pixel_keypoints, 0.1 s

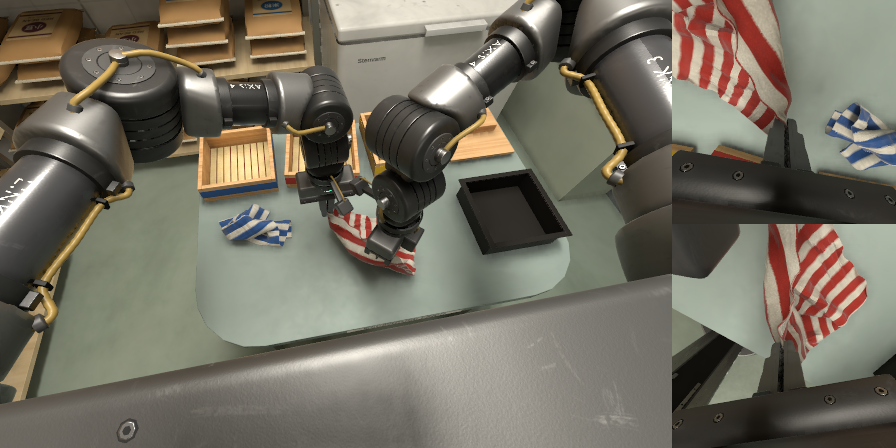R 96 54 595, 0 49 87, 55 -73 41, 3. L -21 -31 695, 0 49 87, -98 17 -10, 3. Camera 681, 0 -49 -87

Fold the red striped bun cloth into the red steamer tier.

R563481494551535497554526493 L485419483481474483494467487
